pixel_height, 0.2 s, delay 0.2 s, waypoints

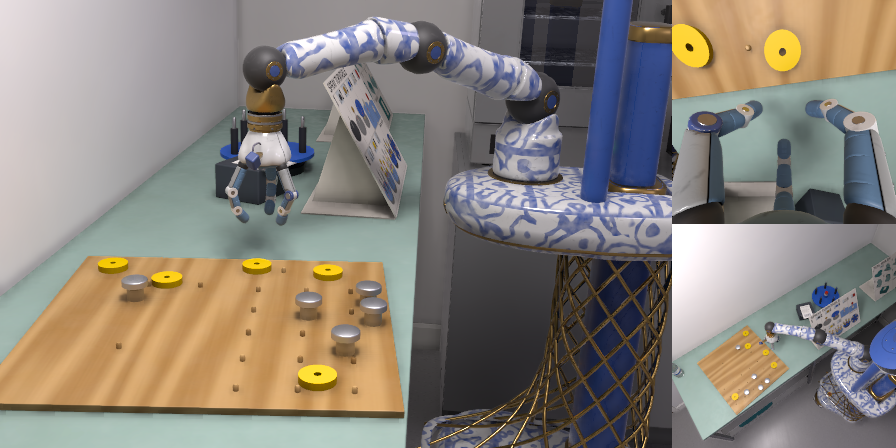R -115 442 1378, 0 100 -1, -79 0 61, 57, tips 0 -36 147, 32 18 146, -31 18 147. Base. Camera 530, 1 32 95, 100 -2 0

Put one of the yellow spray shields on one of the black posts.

R264212088500501500501t500500500i499500500m500500500 B500562501
